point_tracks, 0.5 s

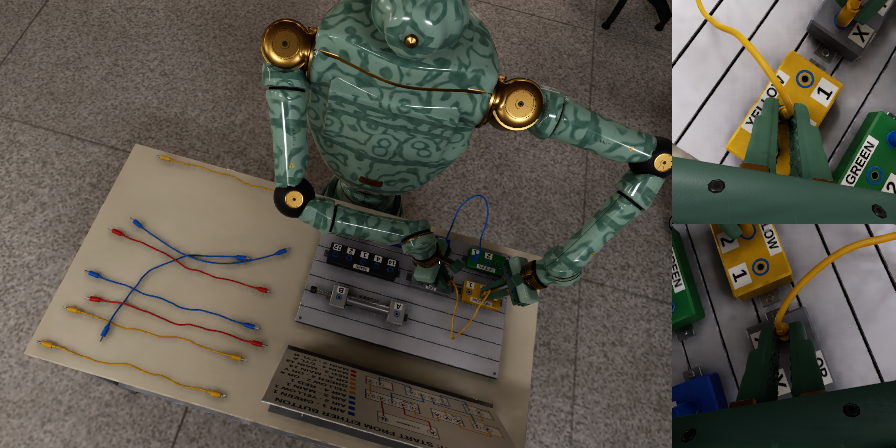R 277 147 1290, 46 56 69, -41 82 -40, 10. L 386 177 1288, -62 40 68, -12 -90 42, 10. Base. Camera 2083, 9 -42 -90
0: (428.0, 256.0, 1.208)
1: (445.5, 275.2, 1.296)
2: (441.6, 285.6, 1.284)
10: (527.6, 277.1, 1.207)
11: (484.9, 286.7, 1.295)
12: (487.9, 298.1, 1.282)
base: (0.000, 0.000, 0.000)

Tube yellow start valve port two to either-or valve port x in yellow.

0: (427.4, 256.5, 1.211)
1: (444.2, 277.8, 1.297)
2: (441.6, 284.5, 1.289)
10: (526.2, 277.5, 1.212)
11: (484.4, 289.0, 1.298)
12: (486.3, 296.5, 1.290)
